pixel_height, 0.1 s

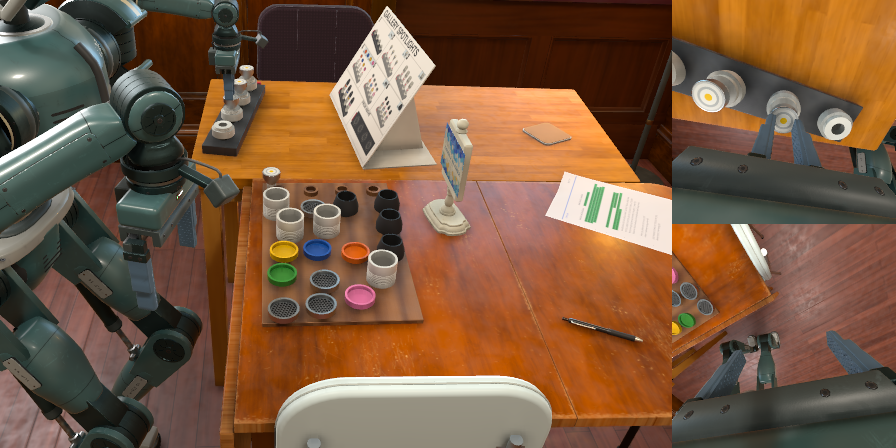R -173 519 627, 1 100 0, -20 0 -98, 110. L -232 739 1591, 0 100 1, 1 1 -100, 23. Base. Camera 838, 3 58 81, 100 -5 0

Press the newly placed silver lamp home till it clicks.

R168265319500500500500 L229093095500500500501 B500500500
